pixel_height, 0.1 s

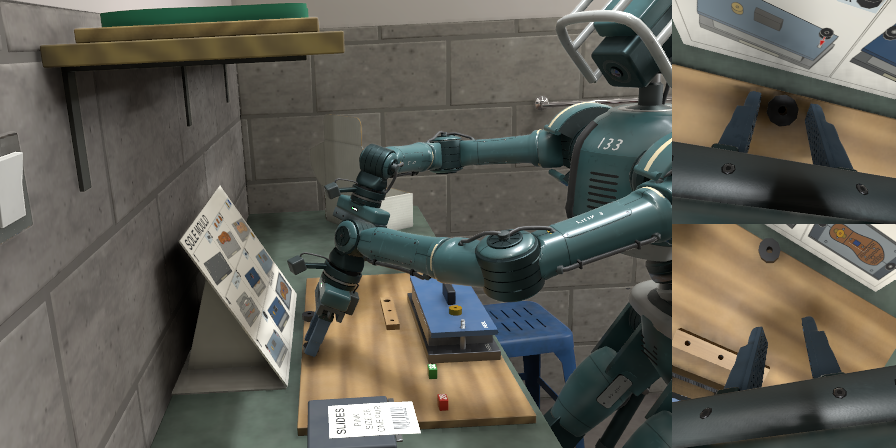R 3 424 1287, -34 94 -7, -65 -18 74, 34. L -67 513 1090, -42 91 -2, -5 0 100, 44. Base. Camera 547, -1 26 97, 100 5 0

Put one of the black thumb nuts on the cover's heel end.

R344259123499500500500 L311341034500500500477 B500500500
